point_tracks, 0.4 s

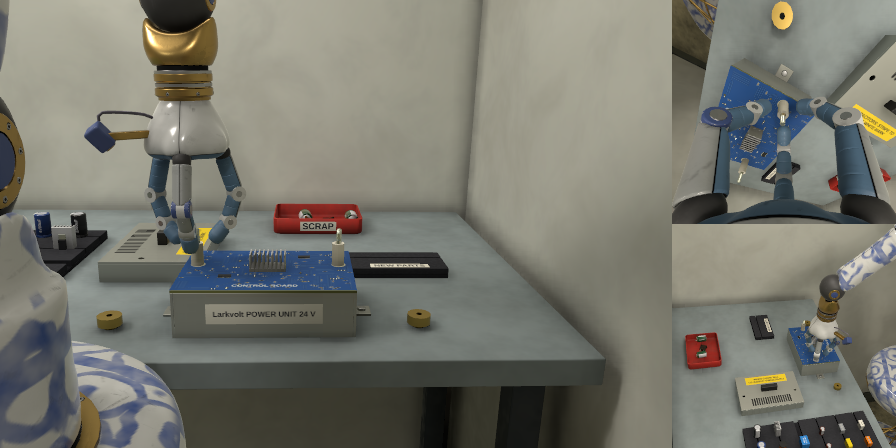R -159 11 649, 0 96 26, -6 -26 96, 34, tips 0 -25 146, 22 12 146, -21 12 146. Base. Camera 274, 2 -96 -26
0: (185.9, 125.4, 0.617)
1: (188.9, 240.1, 0.623)
2: (197.5, 226.7, 0.674)
3: (0.000, -0.025, 0.146)
4: (0.022, 0.012, 0.146)
5: (-0.021, 0.012, 0.146)
base: (0.000, 0.000, 0.000)

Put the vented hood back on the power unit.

0: (172.9, 71.0, 0.644)
1: (188.7, 180.7, 0.654)
2: (173.6, 173.4, 0.698)
3: (0.000, -0.024, 0.146)
4: (0.021, 0.013, 0.146)
5: (-0.022, 0.013, 0.147)
